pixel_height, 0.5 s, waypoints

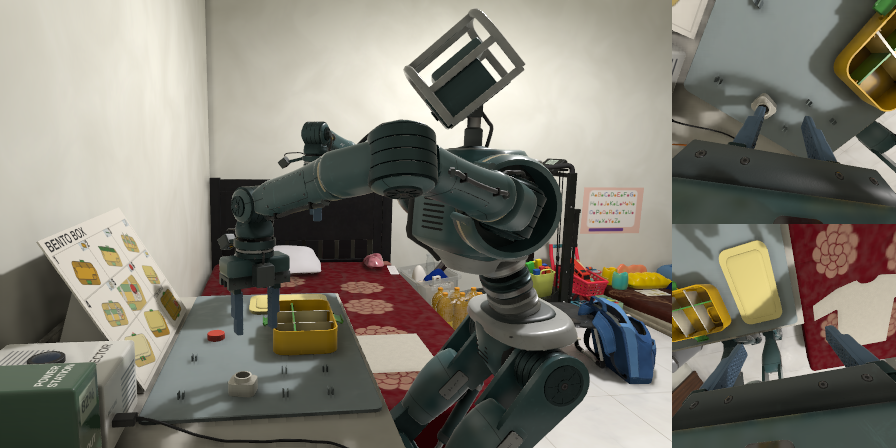R -53 183 1305, 0 100 0, -12 0 99, 110. L -135 310 819, 0 100 1, 85 0 53, 52. Base. Camera 422, 0 16 99, 100 -1 0

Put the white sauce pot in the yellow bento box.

R314212240500500500500 L241340098500531500500 B500500500
